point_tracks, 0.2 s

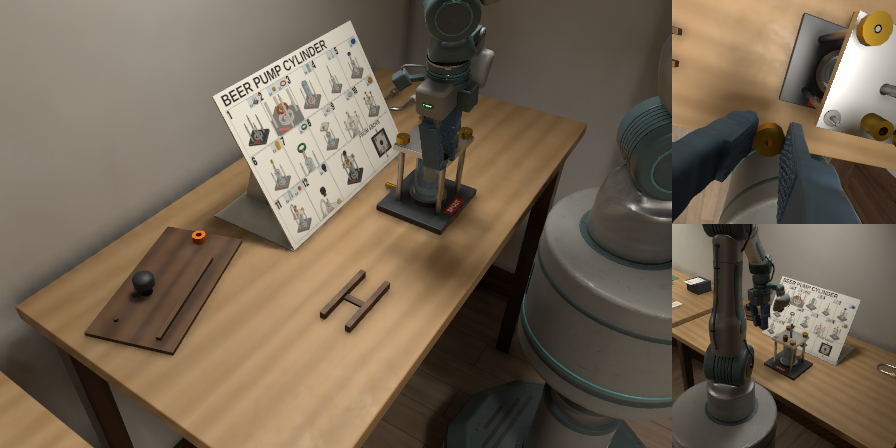R 178 -117 967, 9 73 68, 57 -60 56, 23. Base. Camera 695, 0 -78 -62
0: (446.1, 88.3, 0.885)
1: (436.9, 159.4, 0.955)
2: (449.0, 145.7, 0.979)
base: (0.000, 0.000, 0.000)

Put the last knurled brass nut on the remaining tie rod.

0: (455.5, 71.0, 0.910)
1: (447.3, 140.3, 0.982)
2: (457.1, 128.8, 1.002)
